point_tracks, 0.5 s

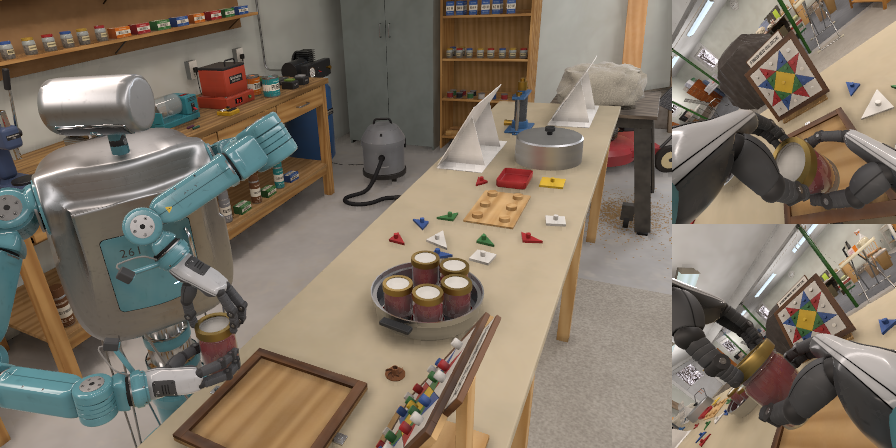R -226 243 1026, 53 -34 78, 85 17 -51, 62, tips 15 8 124, 24 86 125, 7 86 125. L -227 185 1004, 8 89 44, -98 -1 20, 66, tips 15 -5 124, 24 -86 126, 6 -86 125. Base. Camera 818, -8 -89 -44
0: (168.2, 386.3, 0.933)
1: (201.2, 344.2, 1.047)
2: (232.8, 356.5, 1.006)
3: (0.015, 0.008, 0.124)
4: (0.024, 0.086, 0.125)
5: (0.007, 0.086, 0.125)
10: (201.5, 267.0, 0.951)
11: (192.7, 321.0, 1.013)
12: (235.4, 323.1, 0.995)
13: (0.015, -0.005, 0.124)
14: (0.024, -0.086, 0.126)
15: (0.006, -0.086, 0.125)
base: (0.000, 0.000, 0.000)

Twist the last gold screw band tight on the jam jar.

0: (172.8, 387.5, 0.928)
1: (203.0, 345.9, 1.041)
2: (231.2, 354.2, 1.011)
3: (0.017, 0.043, 0.118)
4: (0.023, 0.067, 0.123)
5: (0.006, 0.067, 0.121)
10: (200.6, 267.3, 0.949)
11: (211.8, 311.9, 1.033)
12: (215.5, 333.2, 0.972)
13: (0.016, -0.041, 0.118)
14: (0.022, -0.068, 0.123)
15: (0.006, -0.069, 0.122)
